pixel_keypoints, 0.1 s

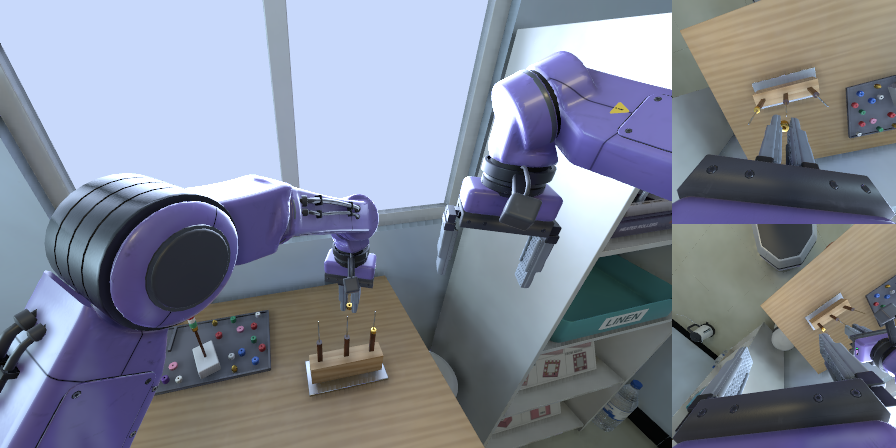R 201 61 386, 0 86 51, -97 -13 21, 94. L 29 170 600, 1 86 51, -98 -10 19, 12. Base. Camera 699, 0 -86 -51

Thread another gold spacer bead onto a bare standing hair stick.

R671445498 L514553506508618504517620507 B500500500
